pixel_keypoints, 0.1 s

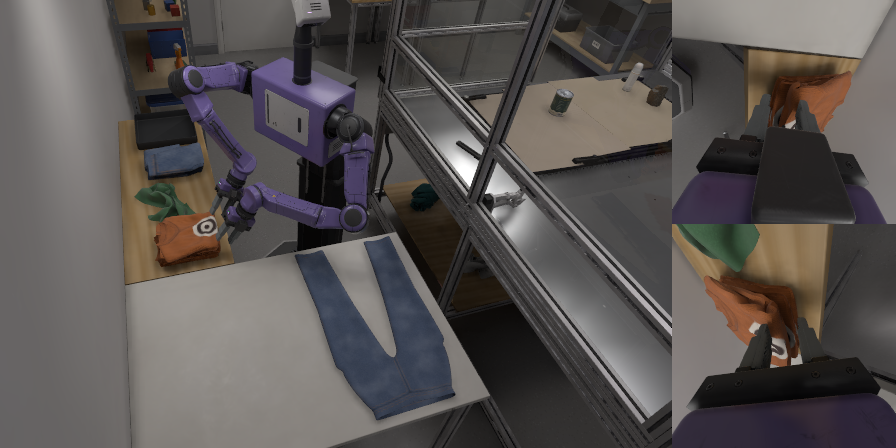R -432 -43 1774, -50 83 25, 73 26 63, 38. L -389 48 1691, -61 68 41, -73 -27 -63, 38. Base. Camera 1329, 7 -71 -70

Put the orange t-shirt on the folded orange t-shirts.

R402432498381470498394476498 L413478494388510494402517494 B500500500
